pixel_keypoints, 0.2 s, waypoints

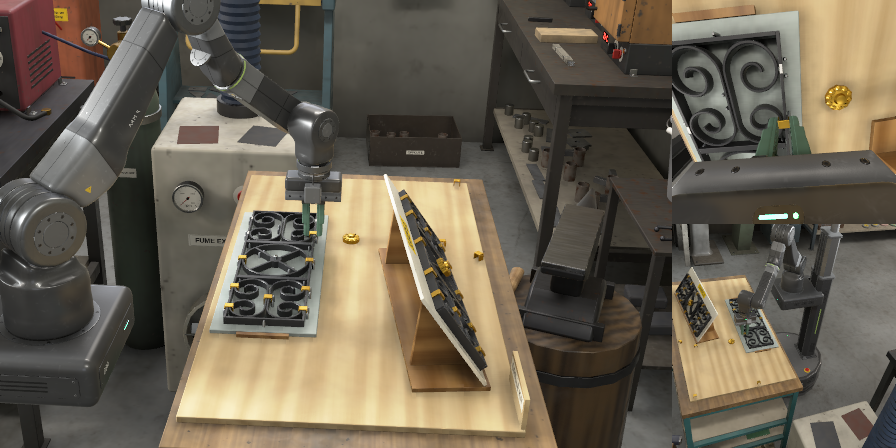R -47 10 1810, -3 89 45, 100 4 -2, 15. Base. Camera 858, 3 -90 -44

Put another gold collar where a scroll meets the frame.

R477428500470507500483508501 B500500500
